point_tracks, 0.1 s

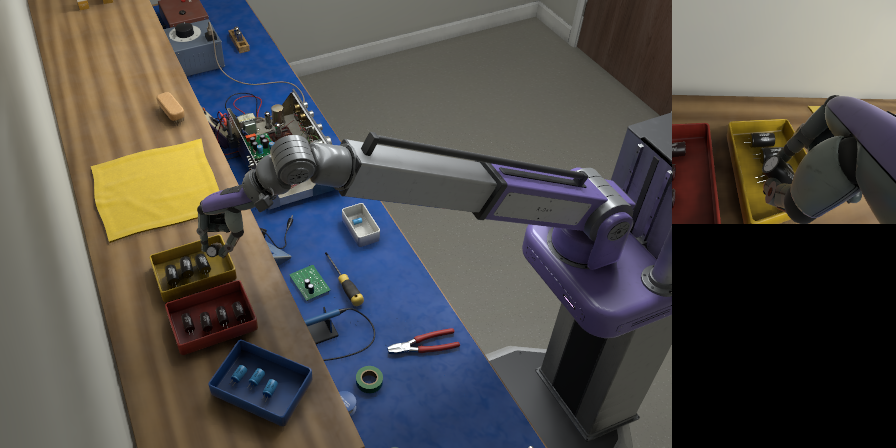R -221 43 1333, -20 88 44, -95 -27 13, 2, tips 15 31 122, 16 64 122, 7 33 75, -8 29 67, -17 31 60. Camera 2378, -2 -70 -71
0: (221.4, 187.2, 1.281)
1: (218.6, 248.6, 1.332)
2: (207.2, 245.2, 1.335)
3: (0.015, 0.031, 0.122)
4: (0.016, 0.064, 0.122)
5: (0.007, 0.033, 0.075)
6: (-0.008, 0.029, 0.067)
7: (-0.017, 0.031, 0.060)

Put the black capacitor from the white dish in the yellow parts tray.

0: (224.9, 193.2, 1.290)
1: (219.6, 253.7, 1.341)
2: (209.8, 250.0, 1.345)
3: (0.015, 0.035, 0.121)
4: (0.016, 0.059, 0.122)
5: (0.007, 0.033, 0.074)
6: (-0.008, 0.029, 0.066)
7: (-0.016, 0.031, 0.061)
